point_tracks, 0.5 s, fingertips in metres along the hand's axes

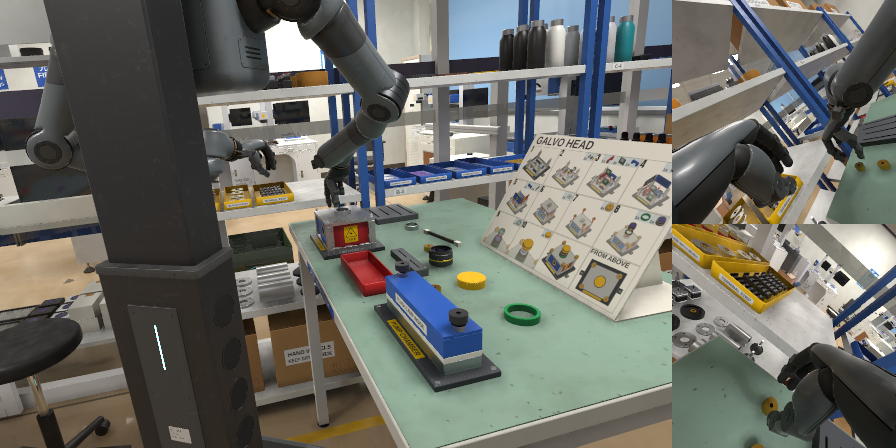R -6 -66 1392, 9 96 27, -24 -24 94, 40, tips 17 19 123, 26 75 125, 6 75 125, -13 40 67. L -202 -164 1248, 35 62 70, -32 78 -53, 12, tips 16 -32 123, 25 -61 124, 6 -61 125, -13 -40 67. Base. Camera 377, -8 -96 -28
0: (329.9, 167.2, 1.359)
1: (335.3, 204.9, 1.363)
2: (331.0, 201.3, 1.420)
3 thumb: (0.017, 0.019, 0.123)
4 index: (0.026, 0.075, 0.125)
5 middle: (0.006, 0.075, 0.125)
6 ring: (-0.013, 0.040, 0.067)
10: (247.6, 137.5, 1.164)
11: (265.2, 172.2, 1.239)
12: (269.6, 164.5, 1.257)
13 thumb: (0.016, -0.032, 0.123)
14 index: (0.025, -0.061, 0.124)
15 middle: (0.006, -0.061, 0.125)
16 ring: (-0.013, -0.040, 0.067)
base: (0.000, 0.000, 0.000)

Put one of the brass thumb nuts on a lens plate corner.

0: (331.7, 178.5, 1.370)
1: (337.1, 215.7, 1.376)
2: (332.8, 211.7, 1.432)
3 thumb: (0.017, 0.019, 0.124)
10: (247.6, 137.5, 1.164)
11: (265.1, 172.2, 1.240)
12: (269.6, 164.5, 1.257)
15 middle: (0.006, -0.061, 0.124)
